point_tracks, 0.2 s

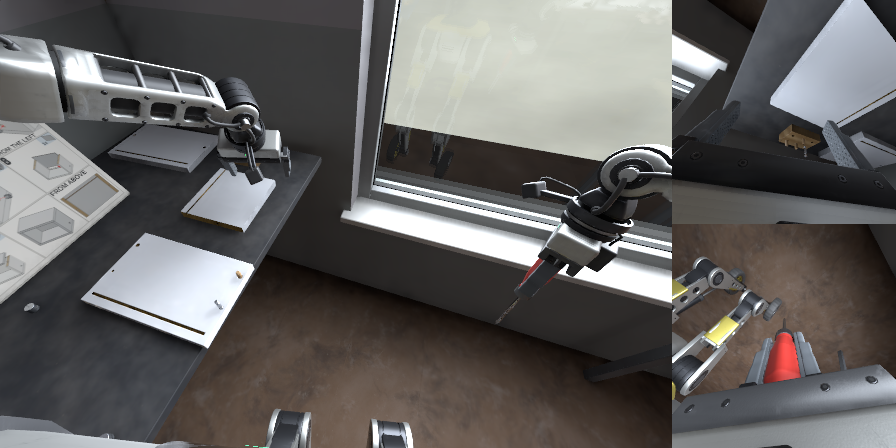R 327 99 449, -18 78 60, 72 -31 62, 27. L -173 -122 616, -8 30 95, -100 0 -8, 110. Base. Head 5 50. Camera 1278, 0 -64 -77
0: (583.8, 227.0, 0.377)
1: (527.0, 288.7, 0.435)
2: (534.4, 276.1, 0.464)
10: (247.4, 138.4, 0.502)
11: (230.3, 169.0, 0.611)
12: (288.1, 170.1, 0.622)
base: (0.000, 0.000, 0.000)
head: (0.085, 0.881)

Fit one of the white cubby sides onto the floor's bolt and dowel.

0: (583.9, 226.8, 0.377)
1: (527.9, 287.2, 0.438)
2: (533.7, 277.3, 0.460)
10: (216.9, 132.1, 0.517)
11: (203.7, 177.8, 0.609)
12: (262.3, 172.8, 0.626)
